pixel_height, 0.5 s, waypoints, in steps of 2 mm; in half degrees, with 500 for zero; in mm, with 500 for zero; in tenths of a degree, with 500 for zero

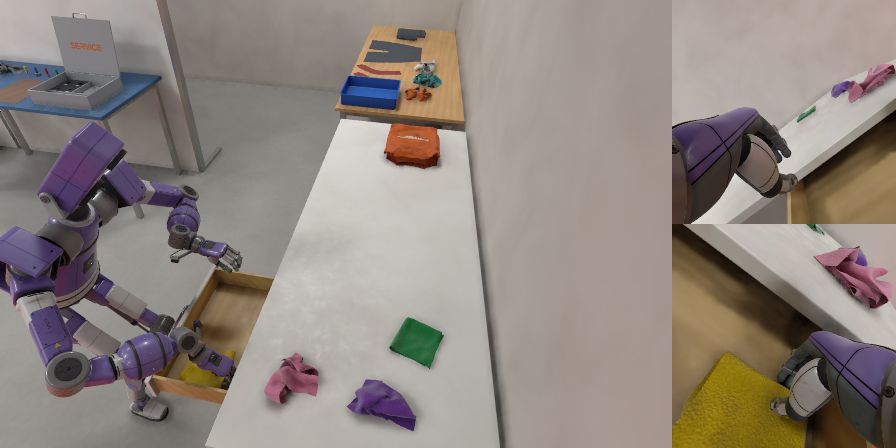R -355 1248 658, -12 99 2, 97 12 -19, 23, tips 15 28 124, 21 66 125, 4 66 125, -12 66 122. L -358 1073 976, 57 82 -11, -78 58 23, 24, tips 15 -28 124, 21 -66 125, 4 -66 125, -12 -67 121. Base. Camera 1956, 1 66 75, 100 -2 0

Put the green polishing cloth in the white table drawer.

R221371362499500497499t500500500i500499500m500500500r500499500 L234268442501502501520t500510500i500490500m500490500r500490500 B500500500
